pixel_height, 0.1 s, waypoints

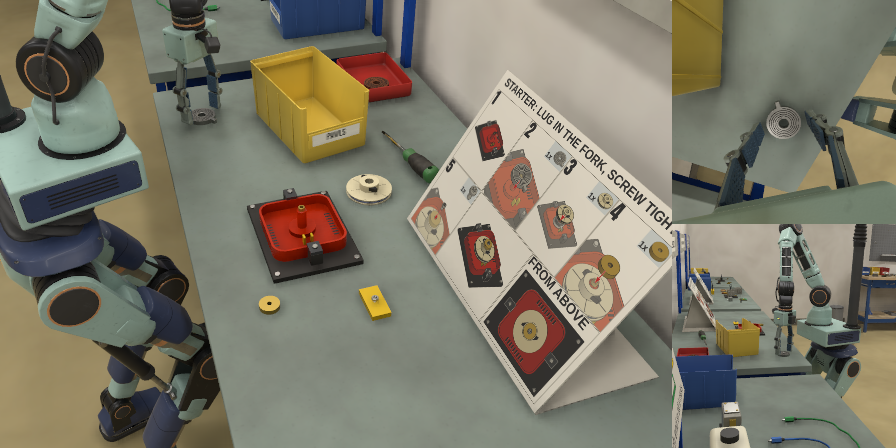R -288 700 1256, 0 100 -1, -56 -1 -83, 74. Base. Camera 729, 0 63 78, 100 0 0

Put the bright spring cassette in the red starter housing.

R200108023500500500500 B500500500
